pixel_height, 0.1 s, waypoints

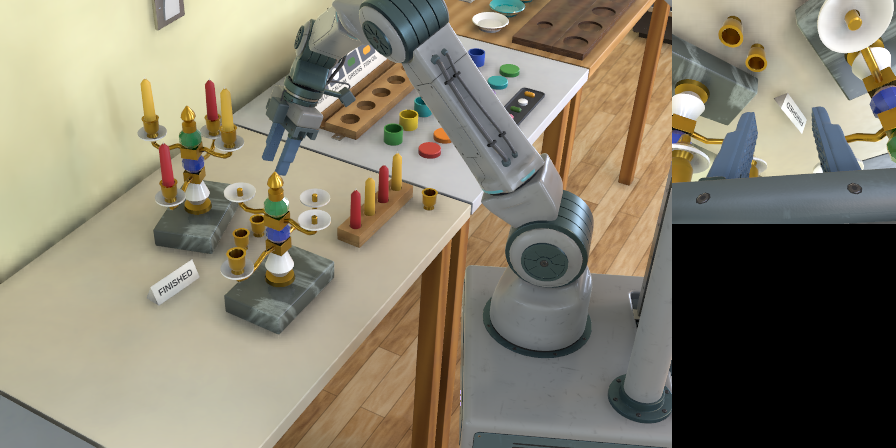R -111 953 1454, -36 91 -20, 47 0 -88, 43. Base. Camera 1153, 0 60 80, 100 1 0

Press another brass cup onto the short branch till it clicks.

R268180150499519503500 B500500501
